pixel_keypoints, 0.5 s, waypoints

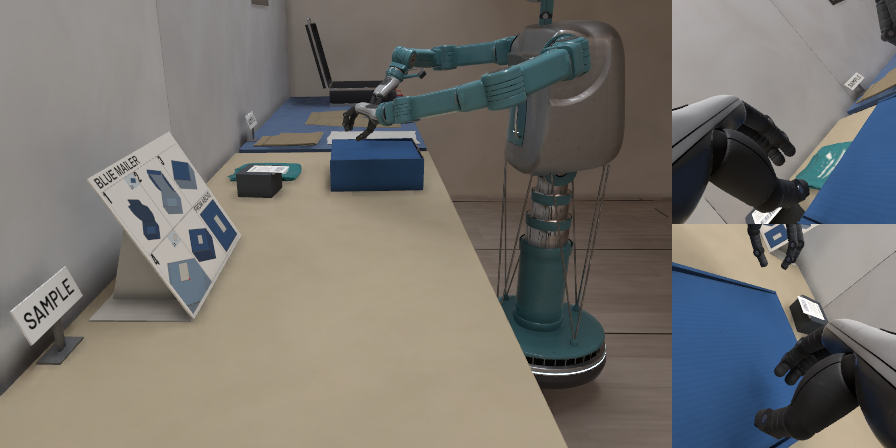R 162 -359 1940, 0 95 32, -78 20 -60, 40, tips 16 19 125, 21 74 125, 4 75 125. L 56 -276 1717, -42 59 70, 61 75 -27, 28, tips 15 -25 124, 21 -68 125, 4 -68 125. Base. Camera 503, -2 -94 -34

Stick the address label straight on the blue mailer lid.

R547287500552340498541342502t500500500m500500500 L547343457522387459513361452t500500500i500501500m500501500 B500500500
